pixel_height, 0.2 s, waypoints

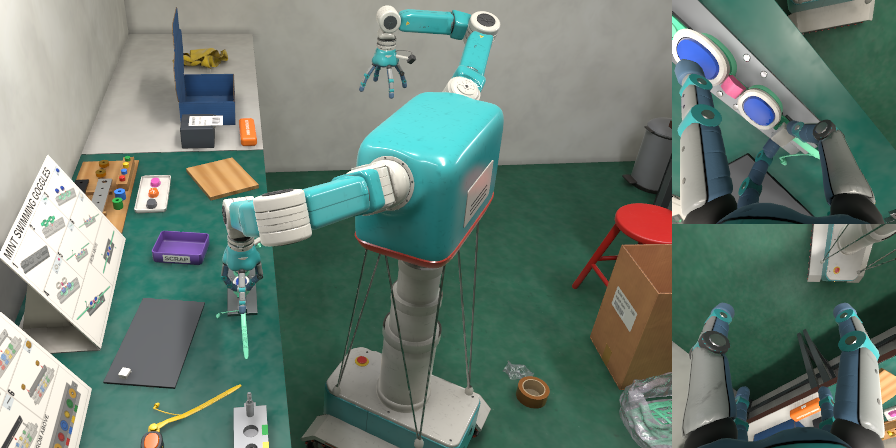R 183 788 1987, 1 100 -1, -96 1 -29, 126, tips 0 -73 123, 72 0 123, 0 72 123, -72 0 123. L -183 997 1217, -2 100 3, 99 2 12, 15, tips 0 13 122, 95 0 110, 0 -16 123, -96 0 108. Base. Camera 1043, 2 55 83, 100 -4 0

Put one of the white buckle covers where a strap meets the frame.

R382086255500499499500 L241289034499500501485t500485491i503500496m500522487r500500500 B500500500
